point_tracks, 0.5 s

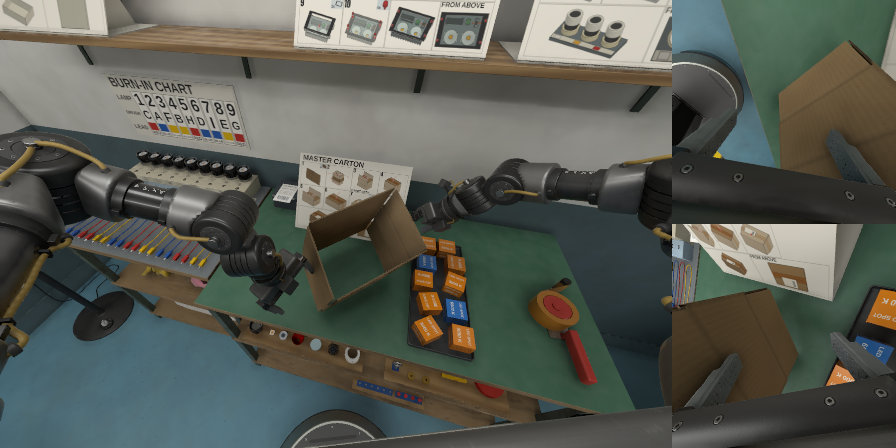R 233 12 752, -52 39 76, 84 8 53, 109. L -102 162 609, 25 51 83, 58 -76 29, 109. Base. Head -5 47. Camera 758, 0 -69 -73
0: (444.7, 210.1, 0.661)
1: (396.1, 225.3, 0.718)
2: (424.7, 228.3, 0.787)
10: (271.5, 271.7, 0.510)
11: (309.7, 267.1, 0.628)
12: (276.9, 310.8, 0.590)
base: (0.000, 0.000, 0.000)
head: (-0.087, 0.813)

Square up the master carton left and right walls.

0: (445.7, 206.7, 0.669)
1: (398.1, 224.9, 0.719)
2: (425.0, 225.8, 0.794)
10: (282.4, 278.6, 0.496)
11: (318.3, 272.2, 0.616)
12: (288.8, 320.4, 0.571)
head: (-0.089, 0.814)
